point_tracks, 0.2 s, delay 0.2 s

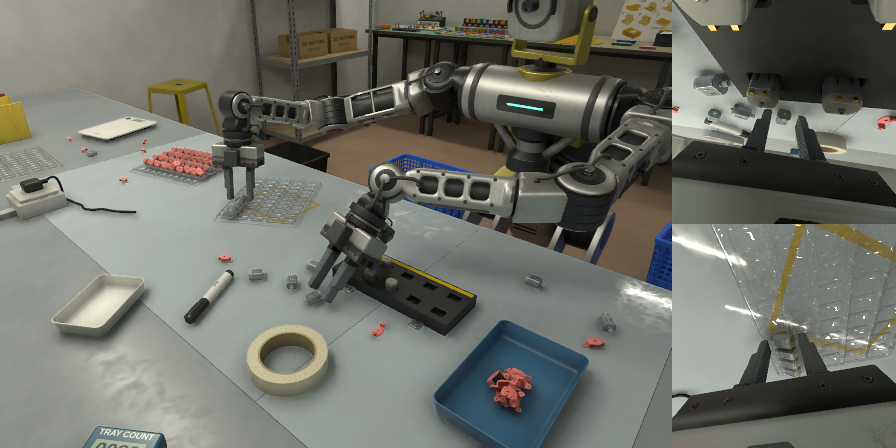R -229 -69 1091, -2 95 32, 98 9 -20, 39. L -23 108 770, -53 84 7, 53 40 -75, 34. Base. Camera 486, -2 -88 -48
0: (236.9, 143.6, 1.053)
1: (227.7, 193.0, 1.097)
2: (251.0, 194.9, 1.085)
10: (359.5, 227.1, 0.761)
11: (329.7, 295.4, 0.750)
12: (313.4, 279.3, 0.790)
base: (0.000, 0.000, 0.000)

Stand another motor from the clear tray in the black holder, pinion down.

0: (237.2, 146.1, 1.055)
1: (228.0, 195.2, 1.100)
2: (251.2, 197.2, 1.088)
10: (359.4, 230.2, 0.764)
11: (329.7, 298.3, 0.753)
12: (313.4, 282.1, 0.793)
